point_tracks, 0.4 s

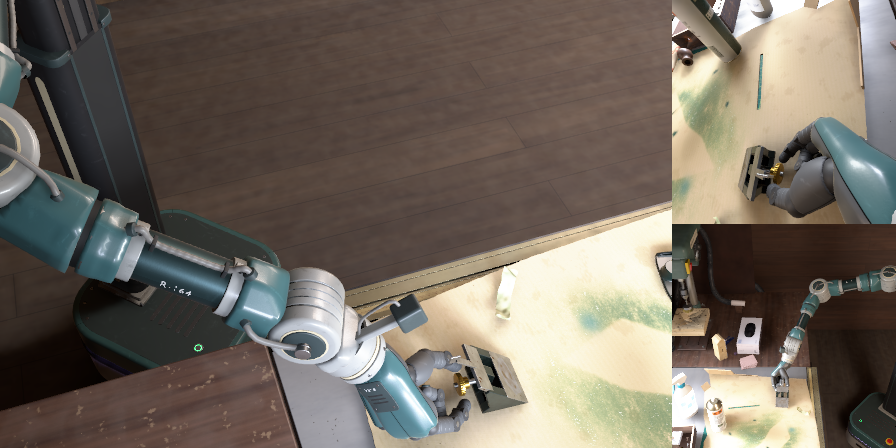R 135 182 844, 67 -2 74, 20 97 -16, 17, tips 15 24 124, 15 68 126, 6 44 74, -10 40 66, -22 39 59. Camera 810, 1 -62 -79
0: (389.3, 407.3, 0.755)
1: (451.9, 369.5, 0.847)
2: (459.5, 403.0, 0.841)
3: (0.015, 0.024, 0.124)
4: (0.015, 0.068, 0.126)
5: (0.006, 0.044, 0.074)
6: (-0.010, 0.040, 0.066)
7: (-0.022, 0.039, 0.059)

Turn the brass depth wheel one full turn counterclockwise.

0: (390.9, 413.2, 0.755)
1: (452.7, 371.4, 0.846)
2: (458.3, 397.8, 0.844)
3: (0.015, 0.027, 0.124)
4: (0.015, 0.061, 0.125)
7: (-0.021, 0.039, 0.059)
